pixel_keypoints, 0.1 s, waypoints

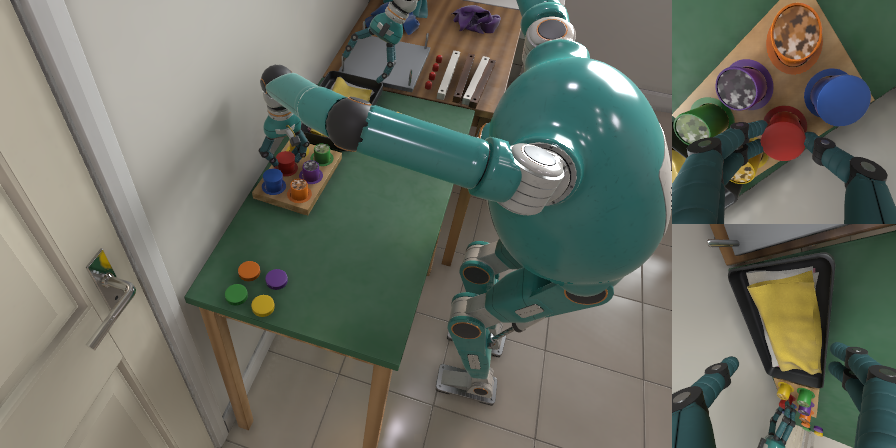R 79 -439 1525, -49 68 54, 82 58 1, 100, tips 0 -59 146, 12 58 147, -12 57 147. L -127 -166 1386, 0 61 79, -90 34 -26, 37, tips 0 28 144, 12 -25 146, -12 -27 146. Base. Camera 1009, 1 -65 -76

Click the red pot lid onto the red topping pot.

R551205500509242500546281500t500500500i500500500m500500500 L445347501436406500461394502t500506500i500495501m500494500 B500500500
